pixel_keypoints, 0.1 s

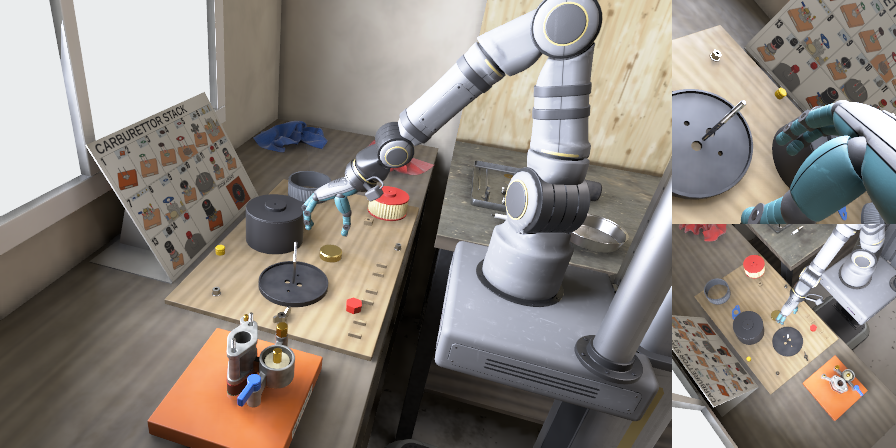R -17 6 961, -8 86 49, -95 -22 22, 59, tips 12 4 104, 20 75 105, 5 76 105. Base. Camera 1430, 9 -87 -49

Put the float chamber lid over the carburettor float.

R500424568514509564477495564t500500500i500500500m500500500 B500500500
